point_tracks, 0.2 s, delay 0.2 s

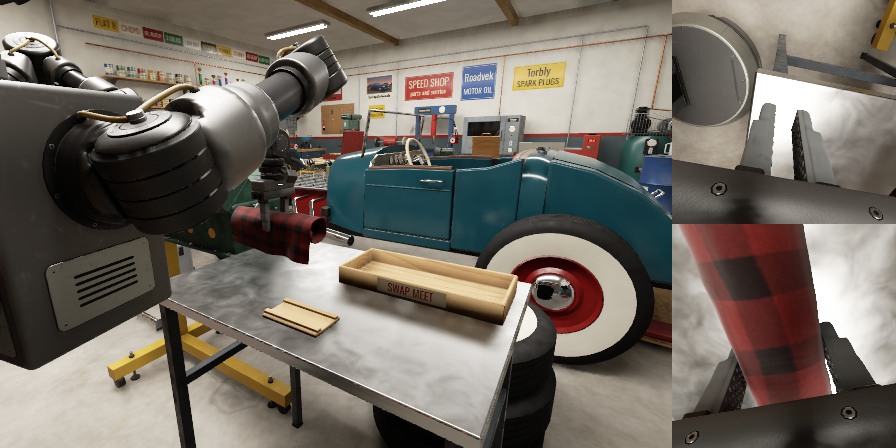R -160 0 918, 1 97 25, -59 21 -78, 56. L -467 11 861, 2 97 25, 59 -21 78, 16. Base. Camera 357, -1 -97 -25
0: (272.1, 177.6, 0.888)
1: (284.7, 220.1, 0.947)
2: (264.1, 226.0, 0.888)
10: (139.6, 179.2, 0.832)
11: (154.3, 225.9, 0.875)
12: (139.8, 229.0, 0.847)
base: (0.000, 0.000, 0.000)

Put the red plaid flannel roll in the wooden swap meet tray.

0: (316.4, 176.0, 0.860)
1: (325.4, 220.2, 0.915)
2: (309.4, 225.6, 0.863)
10: (140.2, 179.2, 0.831)
11: (154.7, 225.9, 0.875)
12: (140.3, 229.0, 0.847)
